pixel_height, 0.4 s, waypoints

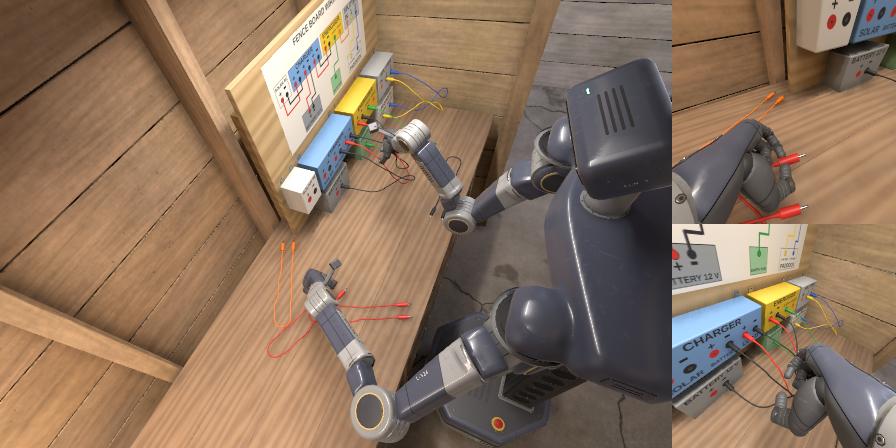R 17 808 832, -43 90 7, 16 0 99, 11, tips 17 29 107, 17 65 108, 6 43 74, -10 40 66, -21 39 59. L -188 1001 501, 34 86 39, 80 -5 -59, 2, tips 18 -34 106, 19 -57 107, 7 -45 63, -10 -42 56, -22 -42 51. Base. Camera 1047, -13 81 58, 99 16 0

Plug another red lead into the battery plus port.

R380155239500500500501t500500500i500499500m500500500r500500500l500500499 L331269112496456489499t501491496i502509496m500500500r500500500l500500500 B500500500
